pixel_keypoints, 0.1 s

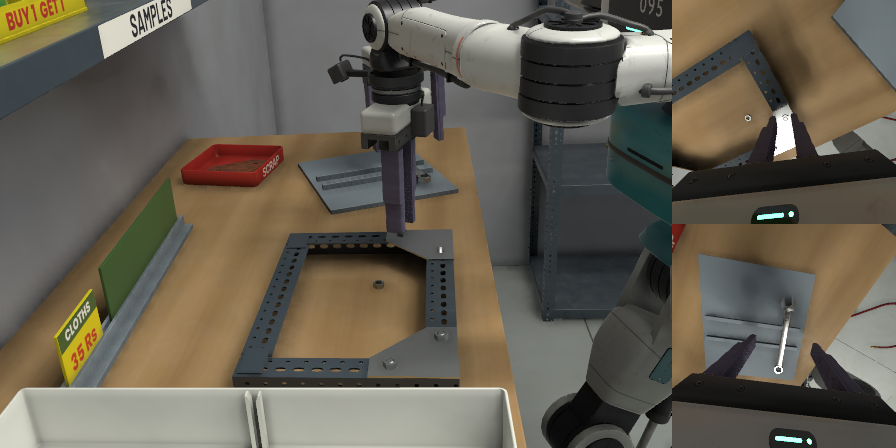R 126 -150 1315, 11 91 41, 96 -20 19, 102. L 88 -8 1020, 7 91 41, 44 -39 81, 26. Base. Camera 478, -7 -91 -41

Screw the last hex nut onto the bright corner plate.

R566270500 L555369488561486491557507486
